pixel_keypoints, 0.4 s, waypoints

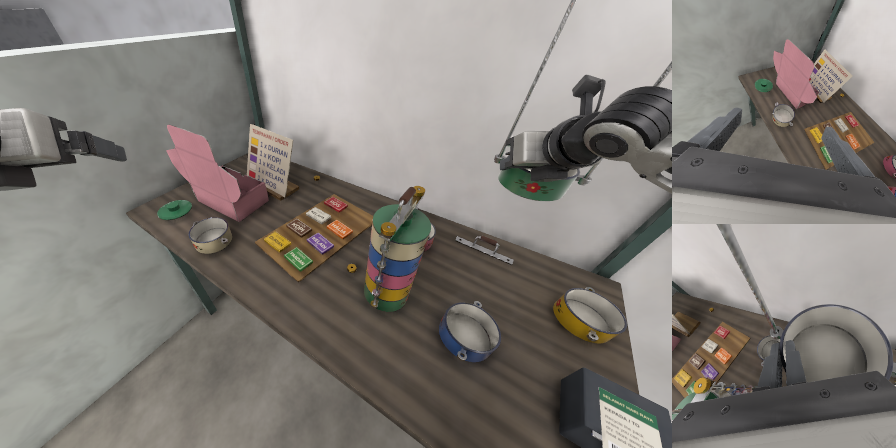R 339 -116 494, 4 -3 100, 100 4 -4, 7. L -369 -90 349, -21 -10 97, 97 -17 19, 110. Base. Head -5 42. Camera 601, 0 -74 -67

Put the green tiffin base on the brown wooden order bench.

R669329508625367506635367506 L134373499284392500173410497 B500500500
